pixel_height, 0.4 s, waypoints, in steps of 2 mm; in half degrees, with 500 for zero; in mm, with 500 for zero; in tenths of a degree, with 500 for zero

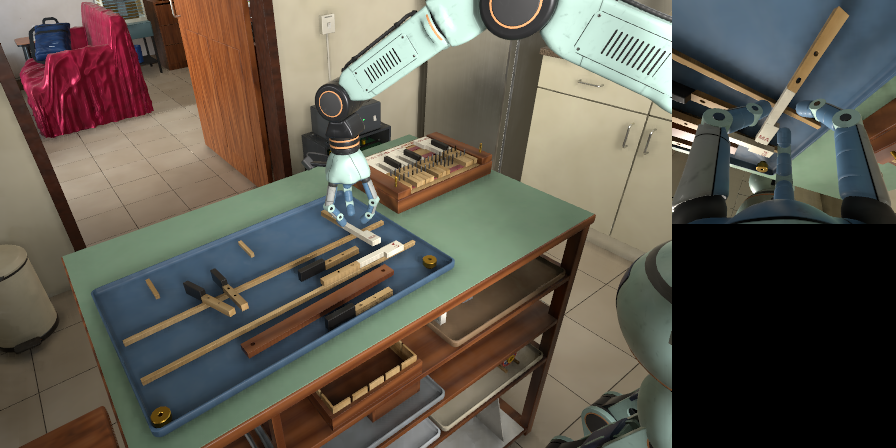R 5 542 858, 5 100 -7, 81 0 59, 34, tips 0 -25 147, 21 13 146, -21 13 147. Base. Camera 1415, -3 55 84, 100 5 0

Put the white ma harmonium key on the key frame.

R352224425500500500501t500500500i500500500m500500500 B500500500
